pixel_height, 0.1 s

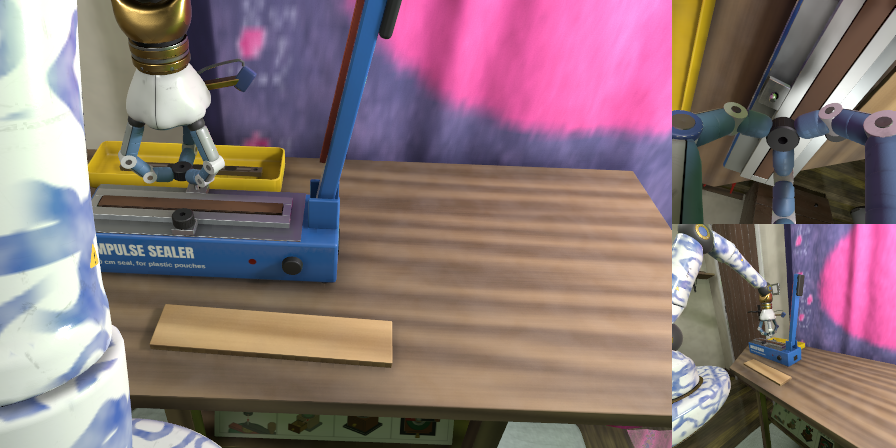R -175 416 571, 0 100 0, -7 0 -100, 20, tips 0 -19 131, 16 9 131, -15 8 131. Base. Camera 527, 2 65 76, 100 -3 0

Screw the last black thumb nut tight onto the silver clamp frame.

R188173108500476500486t500504498i494496496m507496496 B500500500
